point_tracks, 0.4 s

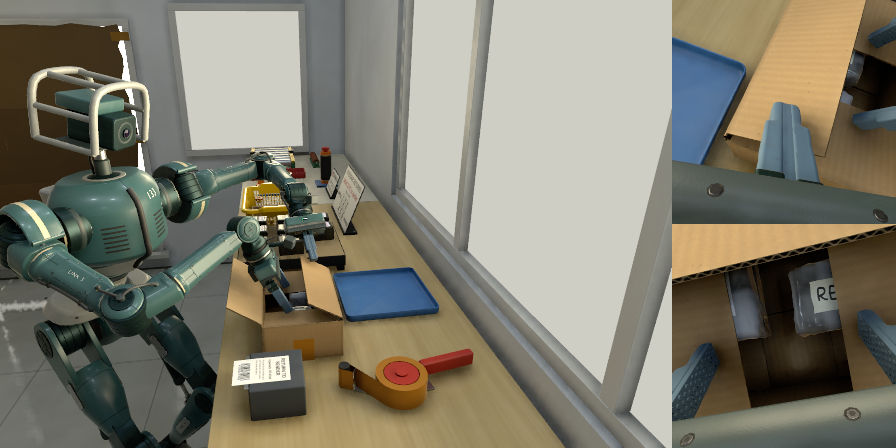R -127 179 1162, 44 80 41, 16 38 -91, 110. L -63 89 1258, 27 86 -43, -94 15 -29, 0. Base. Camera 690, -1 -93 -36
0: (261.1, 257.1, 1.113)
1: (283.5, 281.1, 1.221)
2: (286.5, 307.8, 1.103)
10: (301.6, 217.9, 1.309)
11: (308.6, 256.1, 1.255)
12: (315.6, 254.9, 1.261)
base: (0.000, 0.000, 0.000)

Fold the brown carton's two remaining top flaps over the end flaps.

0: (250.8, 238.9, 1.093)
1: (274.1, 265.9, 1.200)
2: (276.0, 290.5, 1.080)
10: (294.9, 231.3, 1.320)
11: (300.9, 269.9, 1.266)
12: (307.9, 268.7, 1.272)
